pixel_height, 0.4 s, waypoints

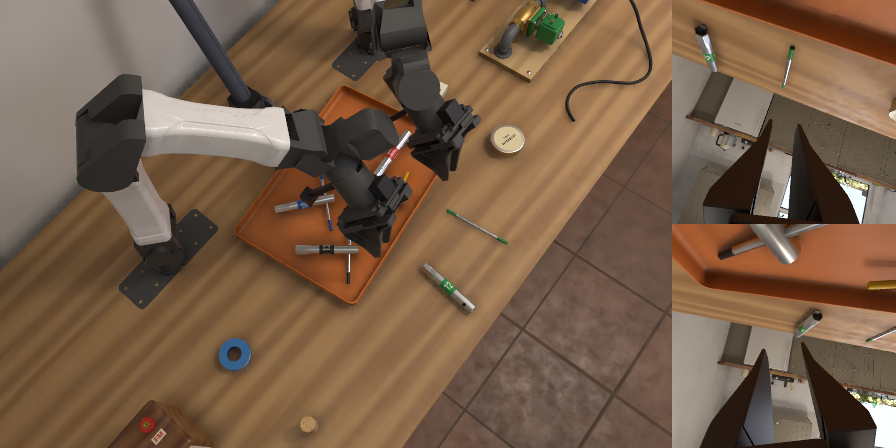R -10 867 329, 53 67 -53, 44 32 84, 32. L 106 848 450, 53 65 -54, 59 17 79, 22. Camera 947, -8 92 39, 100 9 0

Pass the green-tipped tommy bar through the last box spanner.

R441298073532538485500 L461202058522497503500
